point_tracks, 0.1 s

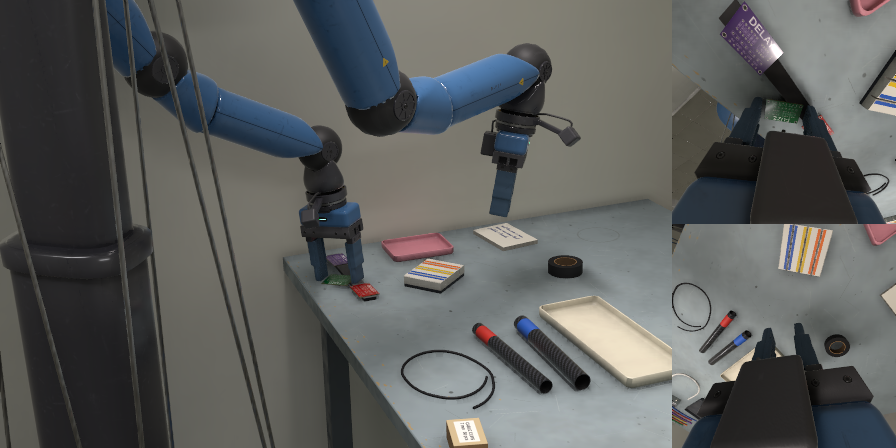R 264 -29 1756, -15 96 23, 22 -19 96, 30. L 5 84 1876, 15 94 32, 86 4 -50, 60. Camera 1539, -5 -94 -34
0: (513.4, 131.6, 1.728)
1: (498.3, 207.9, 1.732)
2: (500.6, 202.3, 1.780)
10: (327.6, 206.2, 1.838)
11: (358.4, 273.6, 1.856)
12: (318.0, 270.8, 1.897)

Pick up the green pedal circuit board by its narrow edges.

0: (513.7, 131.7, 1.729)
1: (498.5, 207.9, 1.733)
2: (500.9, 202.4, 1.780)
10: (327.0, 206.9, 1.839)
11: (353.8, 274.0, 1.861)
12: (321.5, 271.8, 1.893)
